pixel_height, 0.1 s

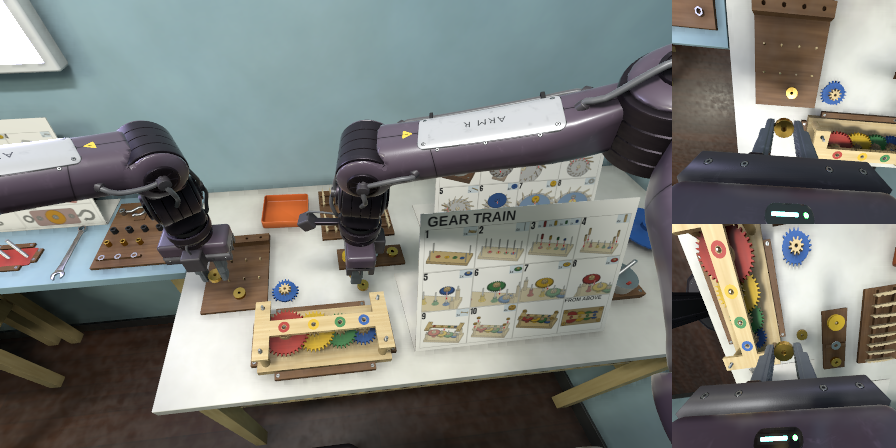R 39 521 332, 0 100 1, -4 -1 100, 26. L -236 521 323, 0 100 0, 100 0 10, 27. Base. Head -6 49. Camera 666, 0 75 66, 100 0 0

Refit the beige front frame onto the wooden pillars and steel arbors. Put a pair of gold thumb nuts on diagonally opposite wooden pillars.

R369291145499446500491 L231280146500447500491 B500500500
